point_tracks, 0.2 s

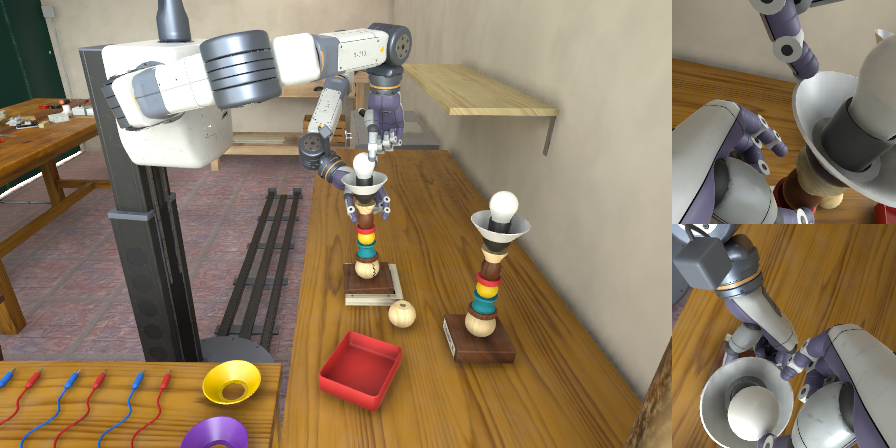R 76 -135 899, -12 99 -5, 18 7 98, 34, tips 12 12 124, 15 79 125, 6 43 74, -10 40 66, -21 39 60. L 75 -18 955, 13 87 -47, -99 7 -15, 34, tips 15 -12 125, 15 -79 126, 6 -44 74, -10 -41 66, -21 -39 59. Base. Camera 588, 1 -89 -45
0: (378.0, 101.6, 0.905)
1: (370.2, 155.3, 0.873)
2: (372.7, 160.9, 0.926)
3: (0.012, 0.012, 0.124)
4: (0.015, 0.079, 0.125)
5: (0.006, 0.043, 0.074)
6: (-0.010, 0.040, 0.066)
7: (-0.021, 0.039, 0.060)
10: (360.5, 170.4, 1.011)
11: (357.2, 215.6, 0.951)
12: (381.1, 214.1, 0.959)
13: (0.015, -0.012, 0.125)
14: (0.015, -0.079, 0.126)
15: (0.006, -0.044, 0.074)
16: (-0.010, -0.041, 0.066)
17: (-0.021, -0.039, 0.059)
base: (0.000, 0.000, 0.000)

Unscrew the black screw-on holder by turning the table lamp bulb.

0: (391.7, 104.2, 0.892)
1: (366.0, 156.5, 0.884)
2: (375.9, 161.9, 0.915)
3: (0.016, 0.017, 0.124)
7: (-0.021, 0.039, 0.059)
10: (360.8, 170.4, 1.011)
11: (358.0, 215.6, 0.951)
12: (380.9, 214.1, 0.959)
13: (0.015, -0.014, 0.124)
16: (-0.010, -0.040, 0.065)
17: (-0.021, -0.039, 0.060)
